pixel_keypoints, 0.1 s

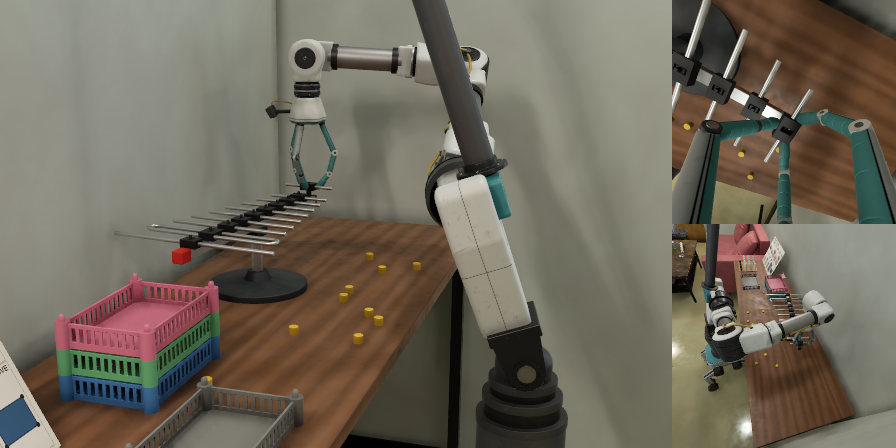R -65 -91 2081, 0 97 25, 43 -22 88, 28, tips 0 -13 197, 20 12 199, -20 12 199. Base. Camera 597, 0 -97 -24

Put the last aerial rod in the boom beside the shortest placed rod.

R471368501468447504475443498t500516494i471488489m528487489 B500500500
